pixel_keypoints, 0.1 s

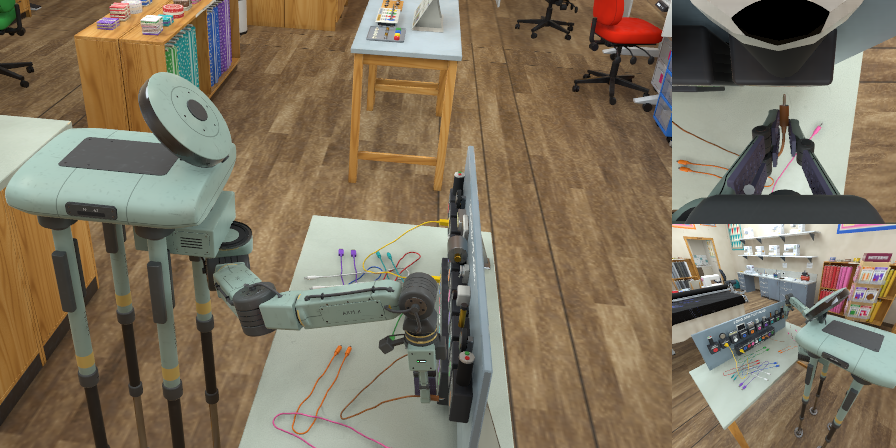R 185 347 1468, 12 86 49, -13 51 -85, 11. Base. Camera 1259, 3 -86 -52

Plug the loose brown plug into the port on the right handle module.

R585681500588744497588753503 B500500500
